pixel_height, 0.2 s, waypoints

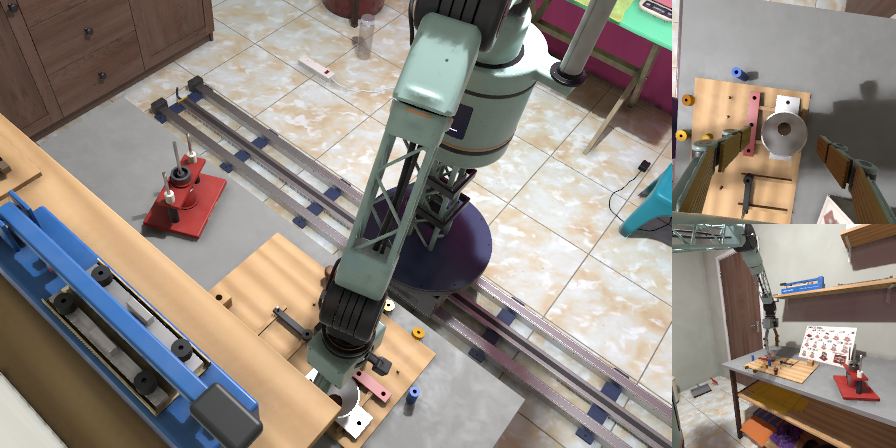R 83 1149 447, 0 100 1, -65 1 -76, 125. Camera 1262, 6 80 59, 100 -7 0

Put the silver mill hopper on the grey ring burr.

R335386109499501500500
